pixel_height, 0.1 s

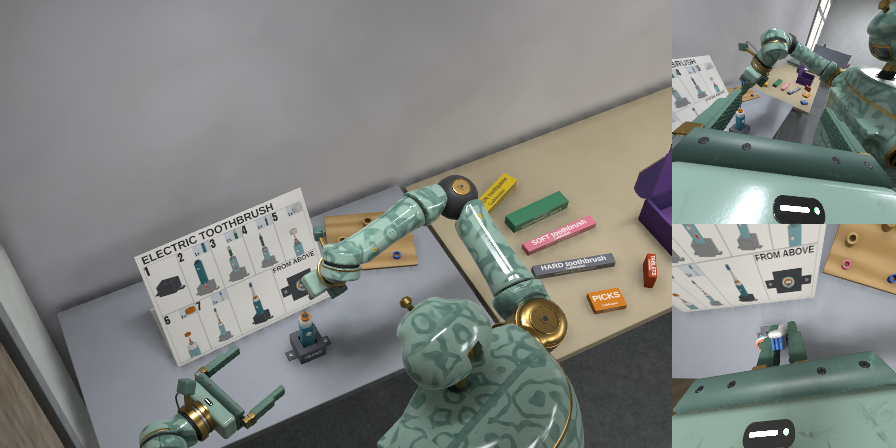R -73 1541 1088, -26 90 36, 82 0 58, 12. L -178 1386 789, 70 7 71, 72 -2 -70, 110. Base. Camera 1729, -2 77 63, 100 2 0

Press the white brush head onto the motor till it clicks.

R308296195499511500488 L254372343 B500500500
